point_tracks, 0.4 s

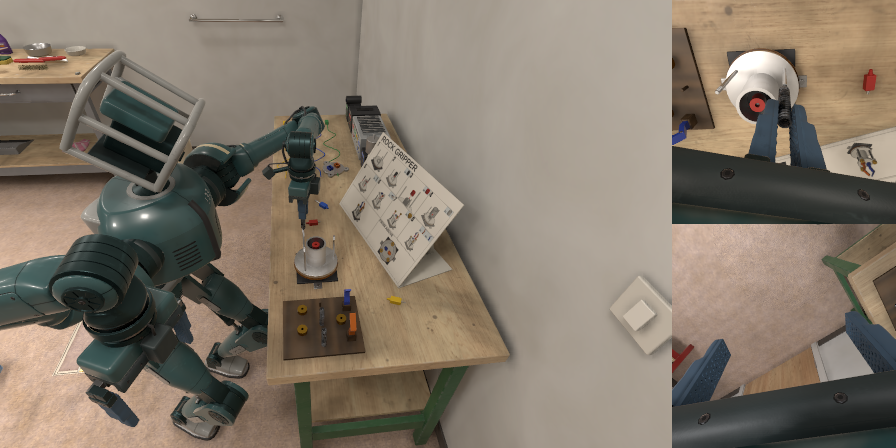R -244 205 495, -3 75 66, 29 -62 73, 110. L -90 -32 993, -3 75 66, 15 -65 74, 12. Base. Camera 820, 3 -75 -66
0: (127.1, 322.5, 0.416)
1: (124.1, 420.5, 0.448)
2: (185.6, 332.3, 0.543)
10: (301.1, 175.1, 0.913)
11: (303.6, 207.8, 1.005)
12: (301.0, 215.2, 0.981)
base: (0.000, 0.000, 0.000)

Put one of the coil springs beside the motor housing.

10: (301.3, 177.7, 0.918)
11: (303.5, 210.6, 1.008)
12: (301.4, 216.8, 0.988)
